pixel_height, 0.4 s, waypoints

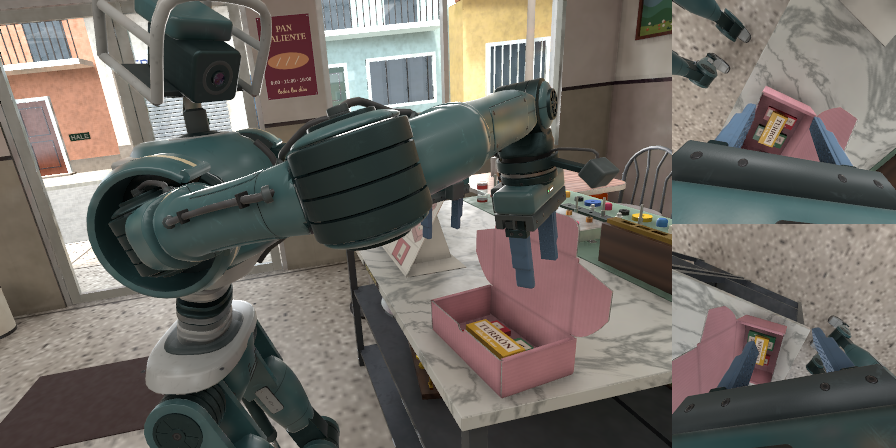R 248 242 488, 14 99 0, -71 10 -69, 73. L 201 293 814, -3 100 8, 87 -2 49, 73. Base. Camera 530, -3 30 95, 99 11 0

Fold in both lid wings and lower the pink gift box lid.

R537263287500500500500 L441227237500500500500 B520445585
